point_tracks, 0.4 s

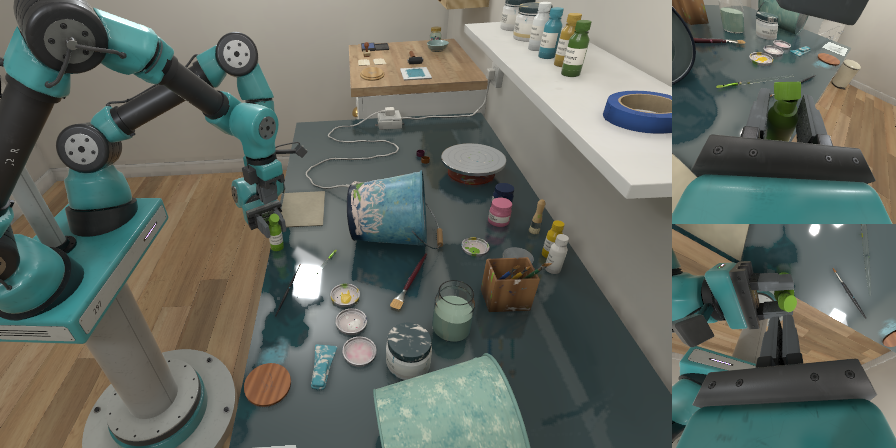R -167 -70 1053, 6 80 60, 63 43 -64, 3. L -161 8 1108, 51 53 -67, -86 34 -38, 34. Camera 1490, -6 -80 -60
0: (259.4, 151.3, 0.982)
1: (265.1, 193.1, 1.061)
2: (270.0, 196.7, 1.046)
10: (255.5, 202.9, 1.189)
11: (263.7, 229.7, 1.098)
12: (282.7, 222.5, 1.119)

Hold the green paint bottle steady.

0: (264.4, 153.9, 0.978)
1: (263.5, 191.0, 1.072)
2: (274.4, 202.8, 1.033)
10: (255.4, 202.9, 1.189)
11: (261.9, 230.4, 1.096)
12: (284.4, 221.9, 1.121)
